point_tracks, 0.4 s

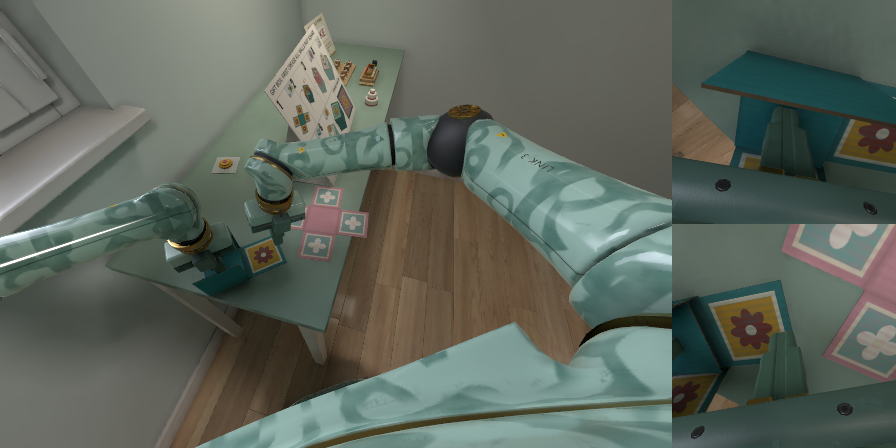R -135 34 584, -14 63 76, 88 -27 39, 0. L -261 100 569, 1 58 81, 89 -37 26, 0. Base. Head -18 54. Camera 1340, 0 -58 -81
0: (274.4, 201.9, 0.492)
1: (272.3, 239.1, 0.580)
2: (280.7, 236.6, 0.588)
10: (194.8, 239.1, 0.471)
11: (223.7, 265.5, 0.571)
12: (214.7, 269.1, 0.566)
base: (0.000, 0.000, 0.000)
head: (-0.319, 0.950)

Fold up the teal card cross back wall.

0: (276.4, 209.4, 0.510)
1: (281.4, 241.9, 0.606)
2: (289.2, 238.8, 0.611)
10: (195.8, 240.1, 0.475)
11: (224.3, 266.3, 0.575)
12: (215.3, 269.9, 0.570)
